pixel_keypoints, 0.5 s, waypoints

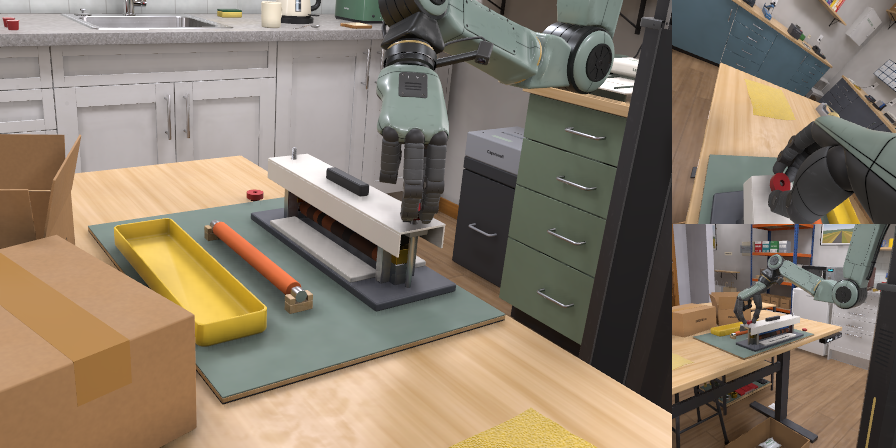R 99 -25 881, -6 93 35, -5 35 -94, 21, tips 19 36 148, 31 75 150, 8 77 150, -13 51 67. Base. Camera 421, 5 -93 -36

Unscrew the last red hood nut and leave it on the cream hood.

R589318497578457489581467506t502519494i499491497m499491497r500500500 B500500500
